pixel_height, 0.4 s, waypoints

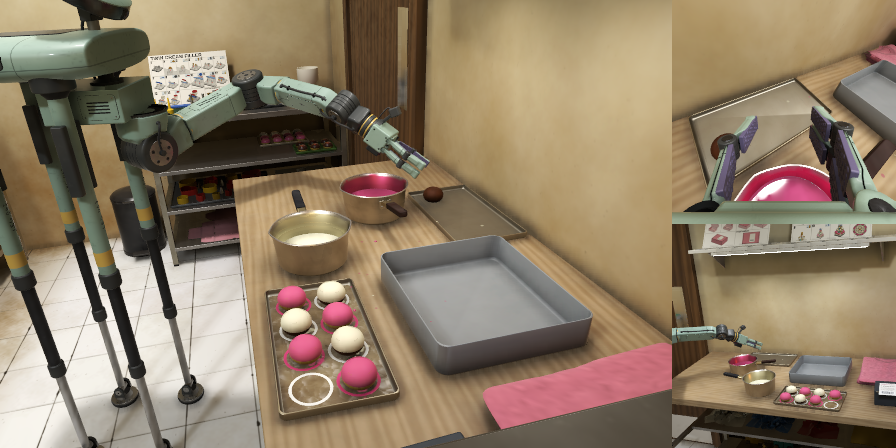R 190 414 1190, 76 54 -37, -37 -10 -92, 67. Base. Camera 556, -2 43 90, 100 5 0

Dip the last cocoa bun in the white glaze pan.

R428163112500500500500 B500501500
